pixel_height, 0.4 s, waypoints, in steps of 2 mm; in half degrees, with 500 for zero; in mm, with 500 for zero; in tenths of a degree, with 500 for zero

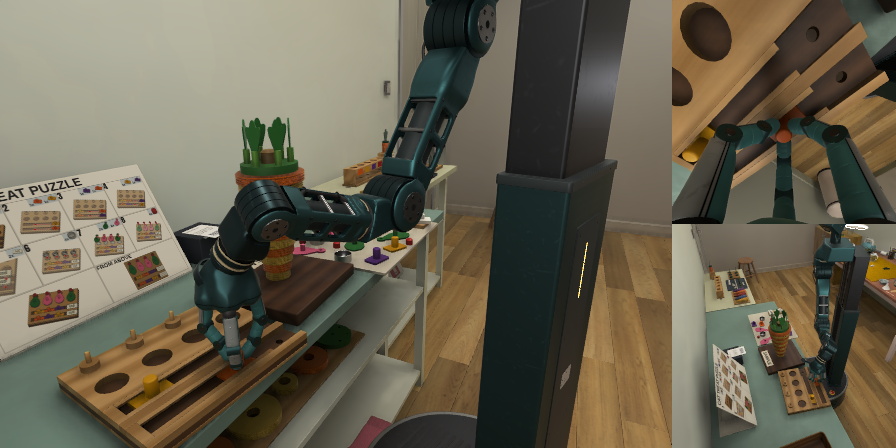R -164 378 547, 0 100 1, 95 0 -30, 13, tips 0 -14 152, 12 7 152, -14 8 152. Base. Camera 1185, -1 30 95, 100 3 0

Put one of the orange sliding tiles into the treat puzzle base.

R192382404500500500487t500516491i480488486m520488487 B500500500
